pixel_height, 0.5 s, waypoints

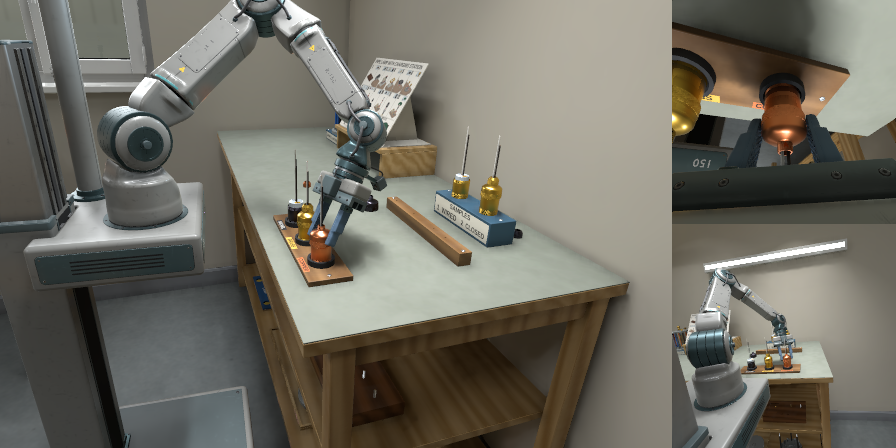R -18 361 796, -37 87 -32, 65 0 -76, 46. Base. Camera 432, 1 39 92, 100 -2 0

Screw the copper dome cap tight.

R321238065500626502490 B500500500
